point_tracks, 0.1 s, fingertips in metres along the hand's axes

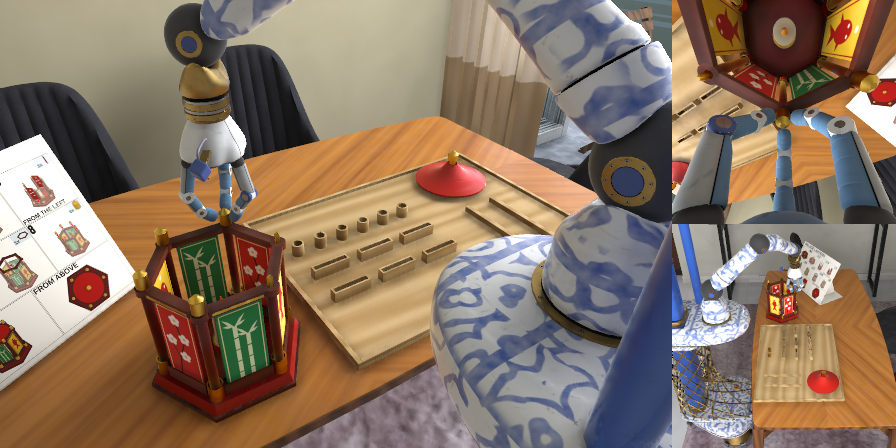R -168 -22 775, 1 82 57, -88 -27 40, 20, tips 0 -20 146, 15 9 145, -15 9 145. Base. Camera 1366, -1 -82 -57
0: (210.7, 134.3, 0.707)
1: (233.3, 211.8, 0.767)
2: (211.9, 204.9, 0.783)
3 thumb: (0.000, -0.020, 0.146)
4 index: (0.015, 0.009, 0.145)
5 middle: (-0.015, 0.009, 0.145)
base: (0.000, 0.000, 0.000)

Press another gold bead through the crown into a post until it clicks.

0: (212.3, 119.7, 0.695)
1: (237.8, 200.4, 0.754)
2: (210.7, 192.0, 0.774)
3 thumb: (0.000, -0.023, 0.147)
4 index: (0.019, 0.011, 0.146)
5 middle: (-0.019, 0.011, 0.146)
